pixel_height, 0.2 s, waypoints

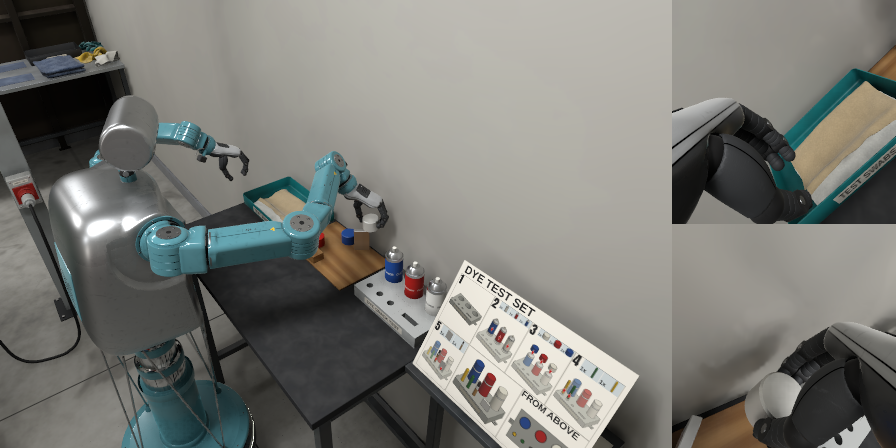R 68 877 1265, 6 99 13, 93 -1 -38, 40, tips 15 18 124, 21 74 125, 4 74 125. L -376 846 1526, 12 99 7, -85 14 -52, 33, tips 15 -23 124, 21 -71 125, 4 -71 125. Base. Camera 1038, -2 57 82, 100 4 0

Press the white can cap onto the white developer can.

R373217183500496501485t502531491i499480495m500488497 L236174191500500500501t500500500i500500500m500500500 B500500500
